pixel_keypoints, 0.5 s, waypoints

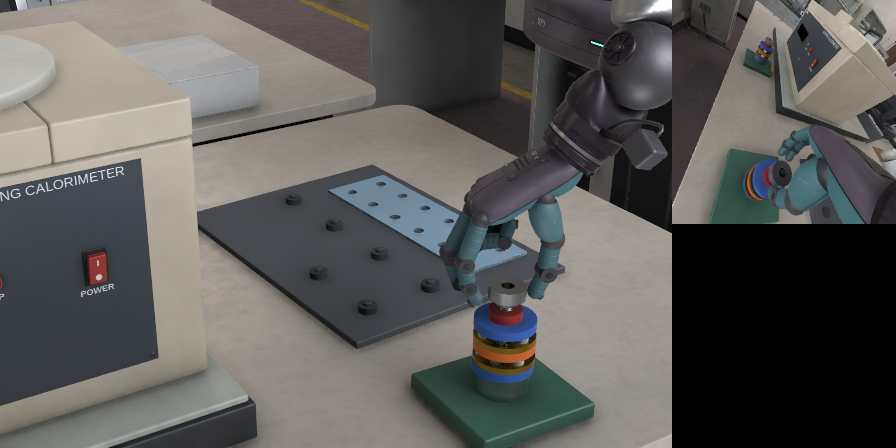R 158 59 1036, 0 90 43, -100 4 -7, 44, tips 15 17 124, 23 76 125, 6 76 126, -10 40 66, -22 39 59. Base. Camera 631, -1 -90 -43

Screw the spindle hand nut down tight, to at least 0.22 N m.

R677415501680573520658610483t500501500i500493500m500490500r500500500l501500500 B500500500
